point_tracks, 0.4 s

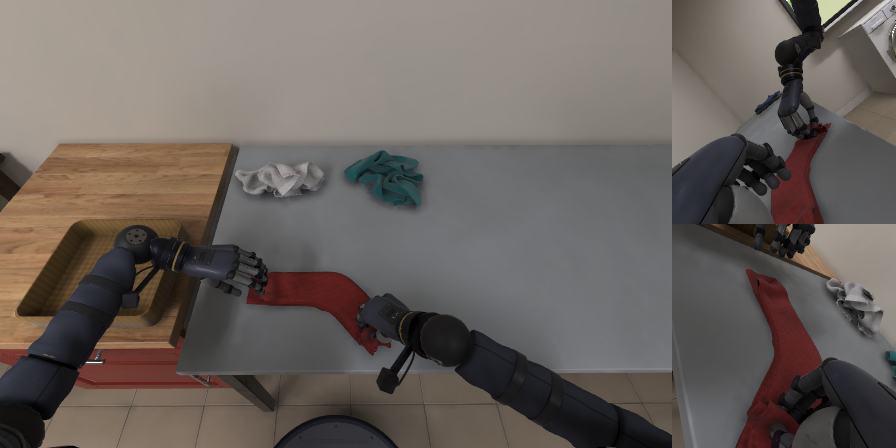R 76 229 660, -4 58 81, -66 -63 42, 3, tips 17 43 120, 21 60 124, 4 62 124, -13 60 122, -27 62 109. L -185 138 654, 47 58 67, -88 23 42, 49, tips 15 -15 124, 21 -79 125, 4 -79 125, -12 -79 122, -28 -82 109. Base. Head 0 52. Camera 1477, 0 -62 -79
0: (379.7, 310.9, 0.563)
1: (374.7, 335.3, 0.655)
2: (367.0, 326.8, 0.665)
3: (0.017, 0.043, 0.120)
4: (0.021, 0.060, 0.124)
5: (0.004, 0.062, 0.124)
6: (-0.013, 0.060, 0.122)
7: (-0.027, 0.062, 0.109)
10: (204.1, 260.4, 0.573)
11: (234.7, 291.0, 0.668)
12: (259.9, 286.3, 0.639)
13: (0.015, -0.015, 0.124)
14: (0.021, -0.079, 0.125)
15: (0.004, -0.079, 0.125)
16: (-0.012, -0.079, 0.122)
17: (-0.028, -0.082, 0.109)
base: (0.000, 0.000, 0.000)
head: (0.002, 0.907)

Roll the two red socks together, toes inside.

0: (377.9, 309.5, 0.566)
1: (372.6, 332.9, 0.659)
2: (366.0, 325.7, 0.668)
3: (0.019, 0.065, 0.109)
4: (0.020, 0.044, 0.118)
5: (0.005, 0.053, 0.121)
6: (-0.013, 0.057, 0.122)
7: (-0.028, 0.059, 0.109)
10: (204.3, 260.3, 0.573)
11: (234.6, 290.9, 0.668)
12: (260.0, 286.2, 0.639)
14: (0.021, -0.080, 0.125)
16: (-0.012, -0.080, 0.122)
